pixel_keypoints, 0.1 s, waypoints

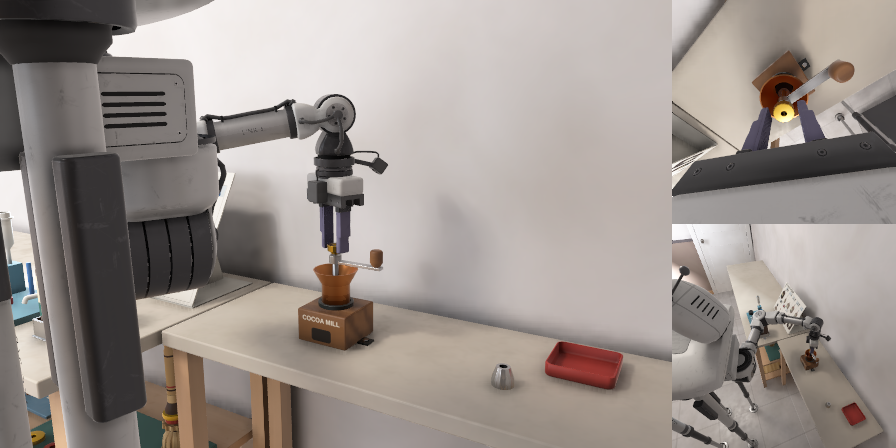R -2 34 1024, 1 98 22, 55 17 -82, 37. Base. Camera 425, -1 -98 -21

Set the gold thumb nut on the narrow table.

R497426500494525484502528517 B500500500
